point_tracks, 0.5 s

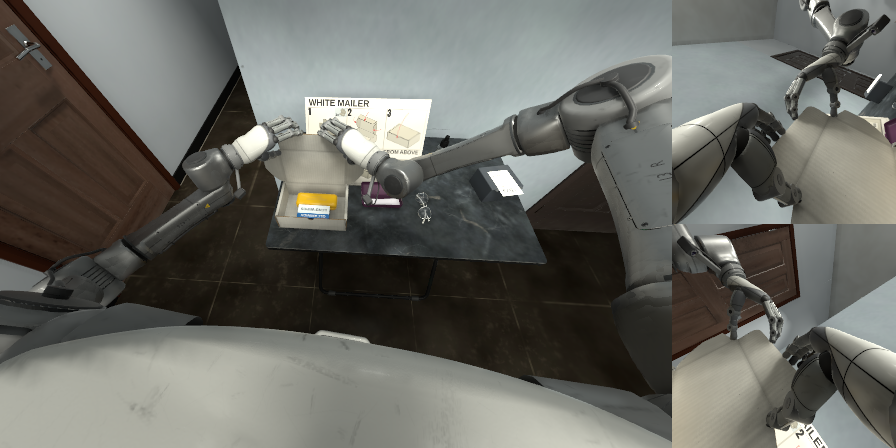R -3 -227 672, -39 -36 85, -64 -56 -53, 84, tips 11 2 134, 24 104 134, 6 100 135, -11 101 131. L -141 -234 676, 48 -31 82, -66 48 57, 84, tips 11 -2 134, 24 -104 135, 6 -100 135, -11 -101 131. Base. Camera 698, 0 -53 -85
0: (352.8, 148.0, 0.570)
1: (344.9, 157.1, 0.700)
2: (321.8, 130.6, 0.644)
3: (0.011, 0.002, 0.134)
4: (0.024, 0.104, 0.134)
5: (0.006, 0.100, 0.135)
6: (-0.011, 0.101, 0.131)
10: (254.7, 143.7, 0.577)
11: (277.1, 154.2, 0.705)
12: (296.5, 129.8, 0.646)
13: (0.011, -0.002, 0.134)
14: (0.024, -0.104, 0.135)
15: (0.006, -0.100, 0.135)
16: (-0.011, -0.101, 0.131)
base: (0.000, 0.000, 0.000)

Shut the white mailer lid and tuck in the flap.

0: (355.5, 161.7, 0.586)
1: (346.0, 161.2, 0.710)
2: (318.8, 146.8, 0.651)
4: (0.025, 0.100, 0.135)
5: (0.007, 0.099, 0.136)
10: (253.0, 157.4, 0.593)
11: (276.8, 158.4, 0.716)
12: (298.4, 146.2, 0.651)
14: (0.025, -0.099, 0.135)
15: (0.007, -0.099, 0.136)
